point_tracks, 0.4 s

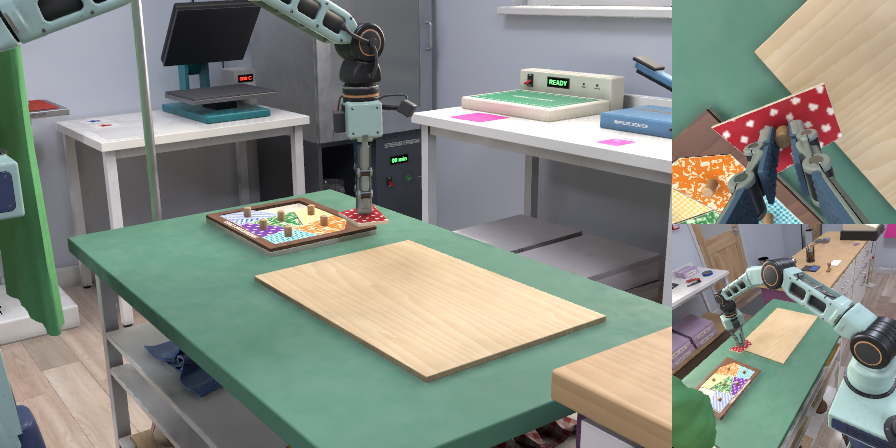R 50 -41 1525, 4 96 27, 10 27 -96, 13. Base. Camera 477, -4 -96 -28
0: (361.0, 133.8, 1.492)
1: (361.7, 197.7, 1.541)
2: (364.2, 202.2, 1.509)
base: (0.000, 0.000, 0.000)

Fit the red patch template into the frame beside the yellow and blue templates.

0: (331.5, 126.9, 1.571)
1: (330.2, 189.1, 1.611)
2: (337.1, 190.8, 1.597)
